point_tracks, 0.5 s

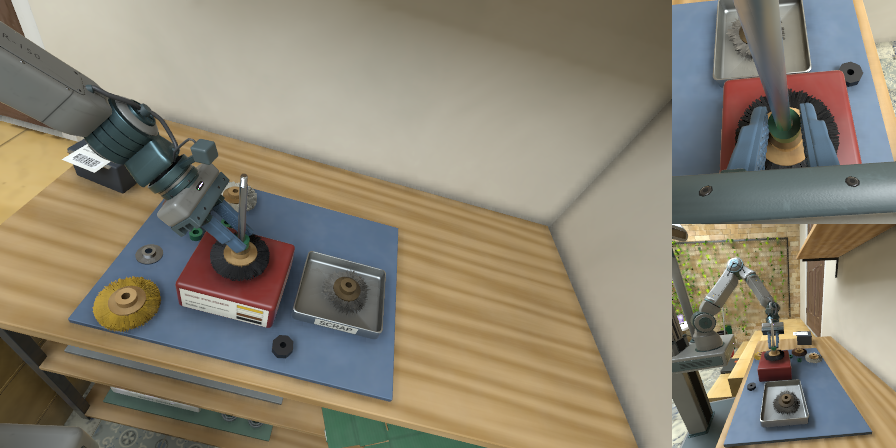R -157 22 573, 57 65 50, -16 68 -71, 25. Camera 605, 22 -68 -70
0: (182.1, 184.7, 0.513)
1: (244.3, 227.0, 0.589)
2: (234.7, 246.3, 0.557)

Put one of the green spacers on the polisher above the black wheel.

0: (182.8, 188.6, 0.519)
1: (243.1, 232.1, 0.591)
2: (235.7, 247.2, 0.566)
